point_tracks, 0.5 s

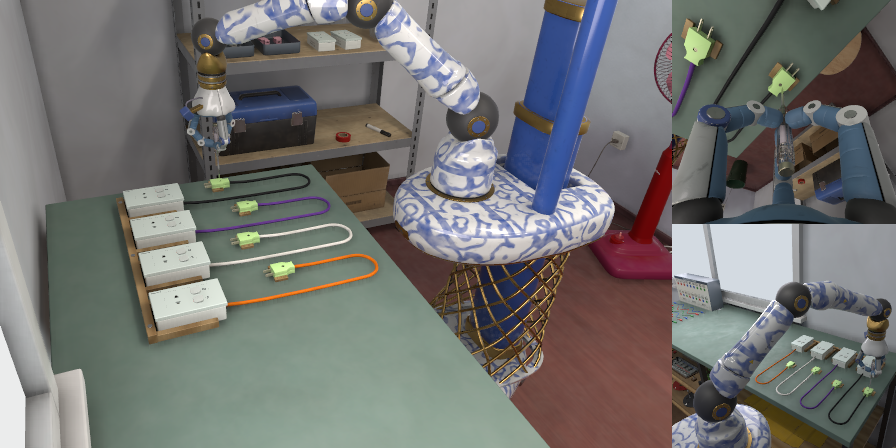R -273 -175 1326, -6 82 56, -54 -50 68, 6, tips 0 -10 131, 8 6 131, -12 6 131. Base. Camera 686, 5 -84 -54
0: (212.2, 96.7, 1.258)
1: (217.4, 148.9, 1.317)
2: (212.8, 144.1, 1.335)
3: (0.000, -0.010, 0.131)
4: (0.008, 0.006, 0.131)
5: (-0.012, 0.006, 0.131)
base: (0.000, 0.000, 0.000)

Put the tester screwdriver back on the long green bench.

0: (213.3, 96.0, 1.257)
1: (219.6, 146.9, 1.322)
2: (210.7, 146.4, 1.320)
3: (-0.001, -0.002, 0.125)
4: (-0.012, 0.003, 0.116)
5: (0.012, -0.006, 0.107)
